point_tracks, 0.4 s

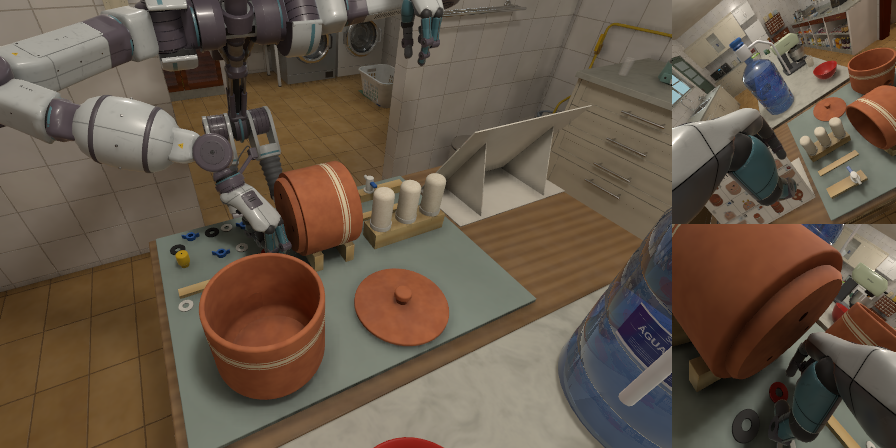R -167 59 894, -2 77 64, 75 44 -50, 27, tips 24 25 134, 25 91 136, 9 54 92. L 196 -418 907, -2 77 64, -43 -58 69, 21, tips 21 -30 153, 23 -86 155, 8 -55 93. Base. Camera 656, 2 -77 -64
0: (260.5, 208.1, 0.818)
1: (259.7, 243.1, 0.906)
2: (272.3, 252.1, 0.883)
3: (0.024, 0.025, 0.134)
4: (0.025, 0.091, 0.136)
5: (0.009, 0.054, 0.092)
10: (422.9, -4.0, 0.830)
11: (410.0, 50.6, 0.921)
12: (419.5, 55.0, 0.893)
13: (0.021, -0.030, 0.153)
14: (0.023, -0.086, 0.155)
15: (0.008, -0.055, 0.093)
base: (0.000, 0.000, 0.000)

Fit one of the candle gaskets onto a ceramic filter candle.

0: (258.9, 197.7, 0.799)
1: (258.1, 234.3, 0.888)
2: (271.1, 243.5, 0.864)
10: (423.0, -4.1, 0.830)
11: (410.0, 50.5, 0.921)
12: (419.6, 54.9, 0.893)
13: (0.021, -0.029, 0.153)
14: (0.022, -0.087, 0.155)
